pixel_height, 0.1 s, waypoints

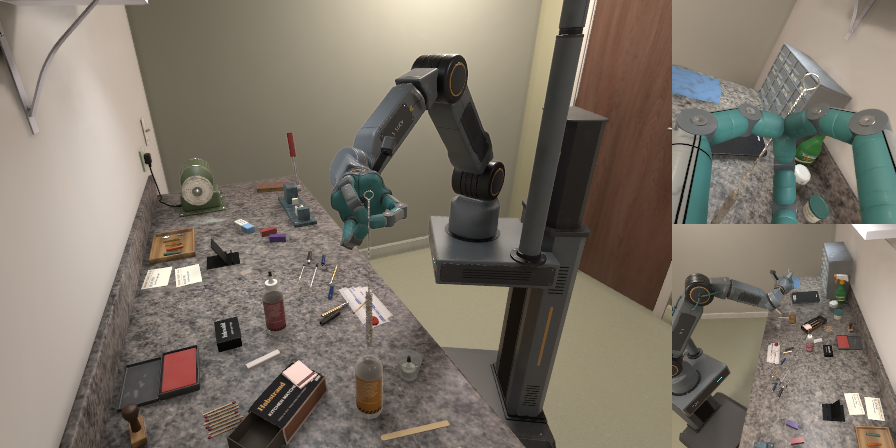R 32 218 466, 2 -2 -100, -100 2 -2, 0, tips 0 -8 132, 7 4 132, -7 4 132. Camera 559, -2 42 91, 100 4 0

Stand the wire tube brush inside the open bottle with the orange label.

R367227337502500500499t500503499i496498497m503498497
